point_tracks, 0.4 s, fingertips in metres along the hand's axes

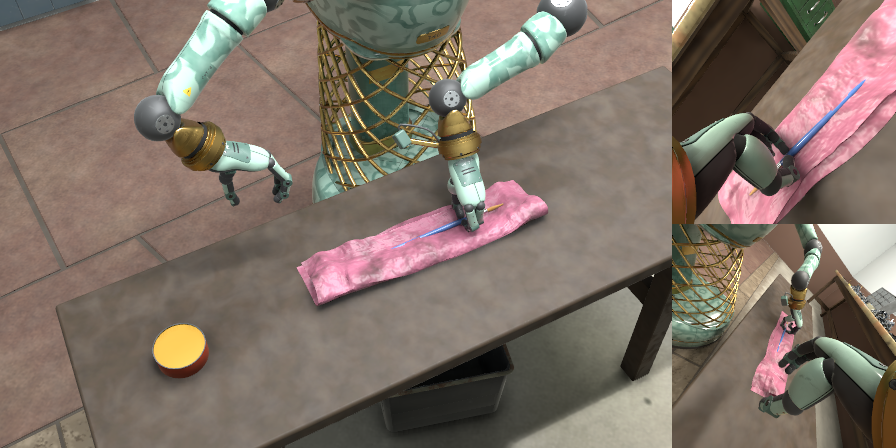R -112 -40 1129, 7 66 75, 98 -18 6, 46, tips 13 10 105, 18 68 105, 3 68 105. L 202 -1 1261, 7 65 75, -36 -69 63, 0, tips 15 -29 91, 16 -45 92, 5 -37 56. Camera 1432, -7 -65 -76
0: (241.4, 130.6, 1.038)
1: (231.6, 198.3, 1.126)
2: (278.3, 189.9, 1.131)
3 thumb: (0.013, 0.010, 0.105)
4 index: (0.018, 0.068, 0.105)
5 middle: (0.003, 0.068, 0.105)
10: (467.5, 168.3, 1.171)
11: (460.8, 217.9, 1.268)
12: (466.7, 226.6, 1.255)
13 thumb: (0.015, -0.029, 0.091)
14 index: (0.016, -0.045, 0.092)
15 middle: (0.005, -0.037, 0.056)

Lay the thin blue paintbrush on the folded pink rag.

0: (241.5, 130.6, 1.038)
1: (231.7, 198.3, 1.126)
2: (278.3, 189.9, 1.130)
4 index: (0.018, 0.069, 0.105)
5 middle: (0.003, 0.069, 0.105)
10: (474.8, 157.8, 1.160)
11: (467.5, 208.5, 1.257)
12: (473.5, 217.3, 1.244)
13 thumb: (0.015, -0.033, 0.088)
14 index: (0.017, -0.040, 0.090)
15 middle: (0.005, -0.037, 0.055)
